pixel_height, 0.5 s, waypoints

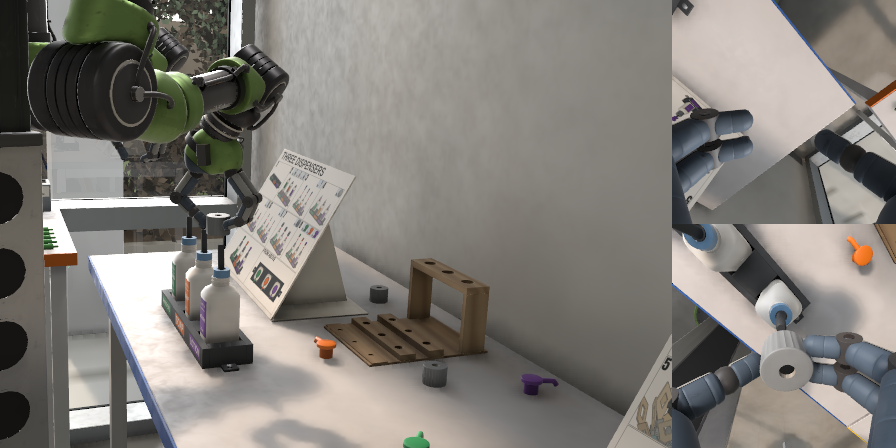R -168 257 1159, 7 100 -1, 97 -7 -25, 27, tips 0 -22 129, 12 22 130, -12 22 130. L -406 221 1617, 0 100 0, -90 0 43, 45, tips 0 32 130, 12 -31 131, -12 -31 131. Base. Camera 464, 1 20 98, 100 -5 0

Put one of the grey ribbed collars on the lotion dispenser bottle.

R219253165499500497485t500509497i500491497m500491495 L135160243500500500499t500500500i500500499m500500499 B500500500
